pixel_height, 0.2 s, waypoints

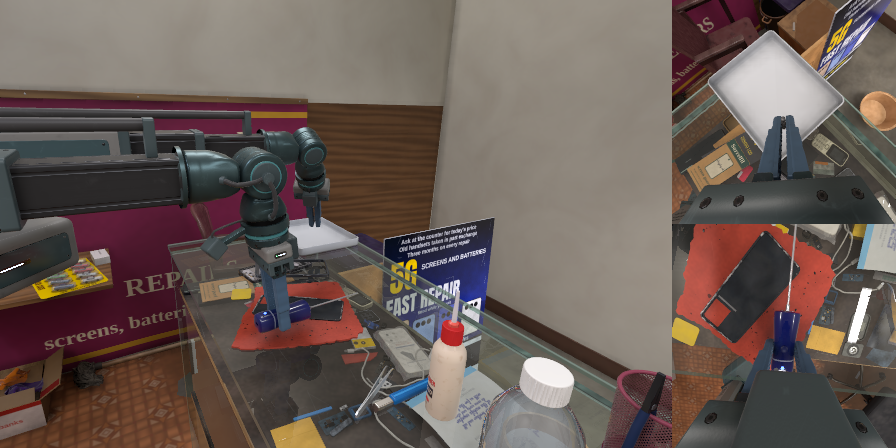R -81 337 538, 9 99 8, 55 1 -83, 30. L -45 305 939, 4 86 51, 100 1 -10, 5. Camera 378, 1 31 95, 100 -3 0

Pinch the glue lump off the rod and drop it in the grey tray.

R276314041500517500493 L314217073495500500499
